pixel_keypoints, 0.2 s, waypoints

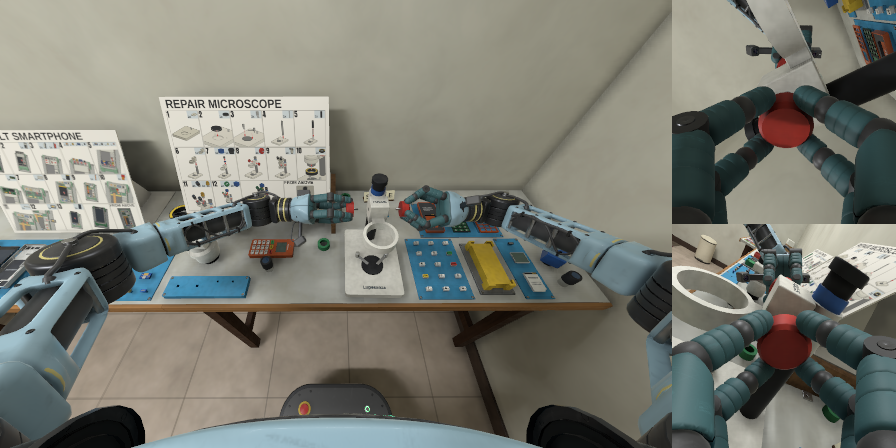R 174 -36 544, -100 -1 0, 1 -99 16, 14, tips 19 -14 131, 19 16 130, -19 15 130, -19 -15 130. L 26 -35 544, 100 0 -7, 7 17 98, 11, tips 20 14 130, 19 -13 130, -19 -15 130, -19 17 131. Base. Head 0 50. Camera 1368, 0 -64 -77

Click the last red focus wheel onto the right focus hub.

R619477500570483502570470498t498514494i502478490m502477489r502521490 L461477499510478491510476510t498492497i500515493m500515494r500483493 B500500500 E499500
